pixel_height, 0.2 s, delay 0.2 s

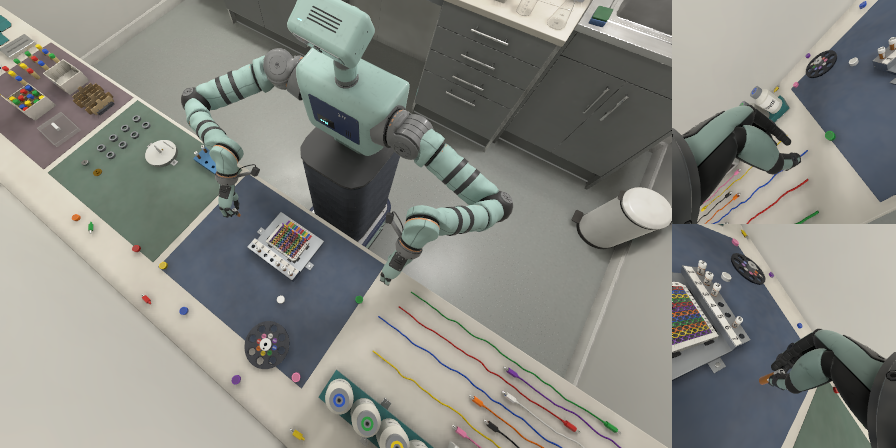R -349 884 418, 0 100 1, -35 0 -94, 6, tips 12 29 105, 19 45 105, 6 50 106. L 124 821 189, 0 100 0, 52 0 85, 7, tips 13 -25 104, 13 -53 106, 6 -37 62. Base. Camera 1012, -2 92 38, 100 2 0

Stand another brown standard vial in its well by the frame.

R249233126500519500494t500505499i500499499m500494497 L386273191500500500501t500500500i500500500m500500500 B500500500
